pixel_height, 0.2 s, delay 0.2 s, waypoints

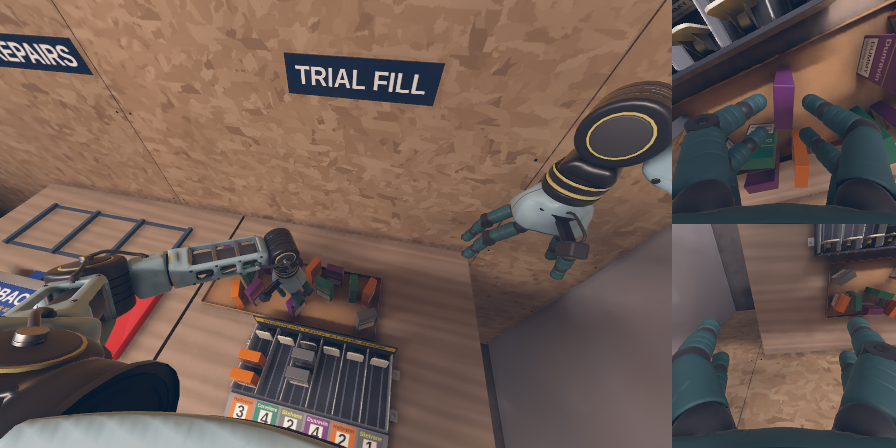R 288 344 238, 0 100 0, -95 0 30, 112, tips 19 -66 131, 19 66 131, -19 66 131, -19 -66 131. L -121 670 324, 0 100 0, -81 0 59, 31, tips 19 24 131, 19 -23 131, -19 -24 131, -19 24 131. Base. Head 17 49. Camera 786, 0 75 66, 100 0 0

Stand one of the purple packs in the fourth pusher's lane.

R510252443 L294295099500501500499t500500500i500501500m500500500r500500500 B500500500 E498500
